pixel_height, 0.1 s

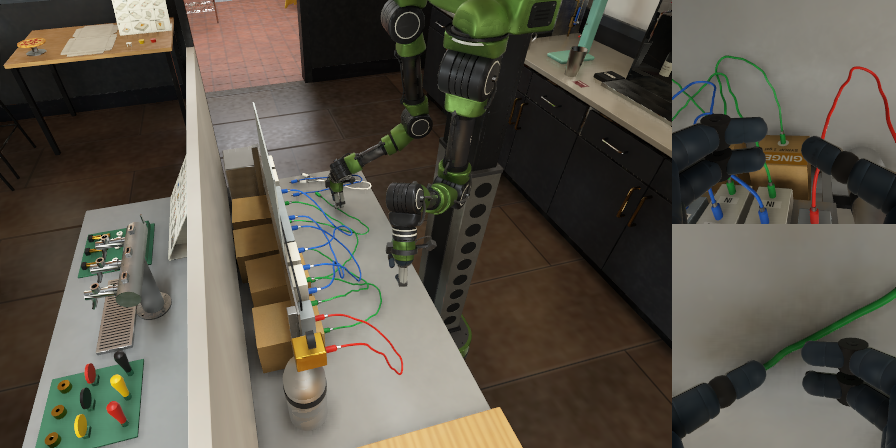R -22 1204 1500, 0 100 -1, 32 0 -95, 23, tips 0 -21 130, 12 20 131, -12 19 130. L 148 878 792, -4 98 18, 6 18 -98, 23, tips 0 20 130, 12 -19 130, -12 -19 131. Base. Camera 1229, -1 66 75, 100 2 0

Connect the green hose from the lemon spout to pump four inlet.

R335200041500500500499t500500500i500499500m500500500 L396272351500500500499t500500500i500500500m500500500
